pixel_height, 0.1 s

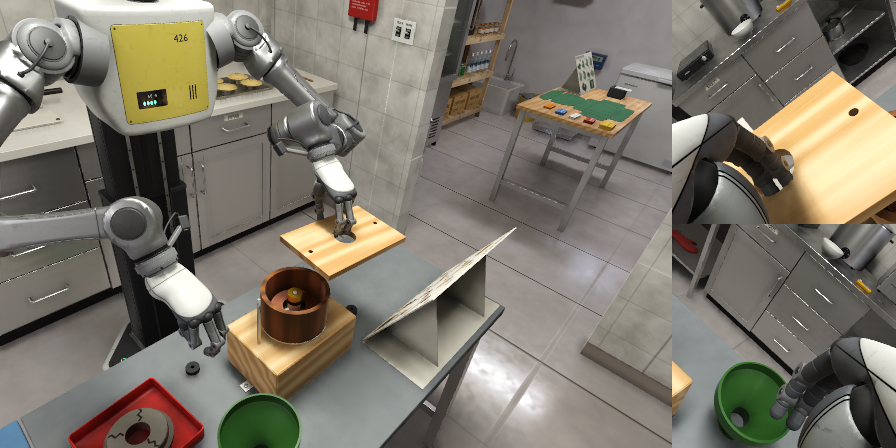R -178 601 506, 0 100 0, 84 0 -55, 37, tips 14 24 134, 26 77 135, 7 78 135, -11 44 71. L 38 543 808, -1 100 0, -69 -1 73, 48, tips 13 -19 134, 26 -83 135, 7 -83 135, -11 -47 60. Base. Camera 865, 6 56 83, 100 -10 0

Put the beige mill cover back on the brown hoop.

R200336264500500500501t500500500i500500500m500500500r500500500 L310229325499497499485t505453482i497526493m499525492r500501500 B500500500
